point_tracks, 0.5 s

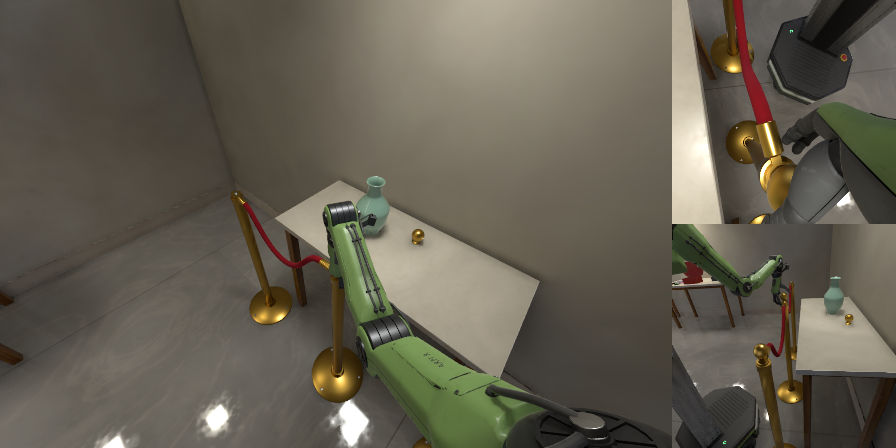R 22 122 777, -3 19 98, 3 98 -19, 89, tips 15 -4 124, 24 102 125, 6 98 125, -10 41 66. Base. Camera 1547, 0 -74 -67
0: (345.3, 261.6, 0.660)
1: (341.8, 245.2, 0.788)
2: (343.1, 281.8, 0.767)
3: (0.015, -0.004, 0.124)
4: (0.024, 0.102, 0.125)
5: (0.006, 0.098, 0.125)
6: (-0.010, 0.041, 0.066)
base: (0.000, 0.000, 0.000)

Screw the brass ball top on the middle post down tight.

0: (341.5, 259.7, 0.650)
1: (338.4, 246.0, 0.775)
2: (338.9, 276.4, 0.760)
3: (0.015, 0.006, 0.124)
4: (0.024, 0.092, 0.125)
5: (0.006, 0.088, 0.125)
6: (-0.010, 0.040, 0.066)
